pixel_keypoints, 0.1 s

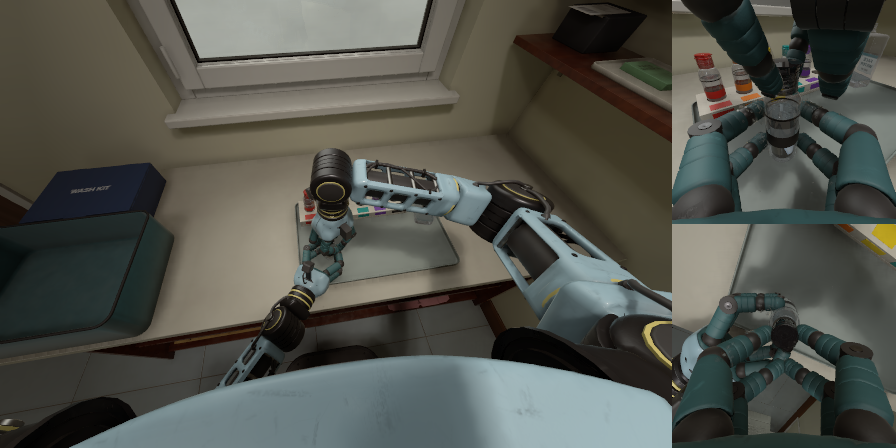R -6 47 545, 0 56 83, 80 -50 33, 18, tips 18 -16 130, 19 18 131, -19 5 127, -19 -5 127. L -17 69 597, 41 -66 64, 91 34 -23, 26, tips 19 20 129, 19 -22 130, -19 -23 131, -19 20 130. Base. Head -8 56. Camera 606, 0 -56 -83

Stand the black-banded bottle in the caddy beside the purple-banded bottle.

R496484501492532505501523497t501523489i500465479m500478486r500522486 L471593500497540503487533497t500485495i500525489m500525489r500476490 B500500500
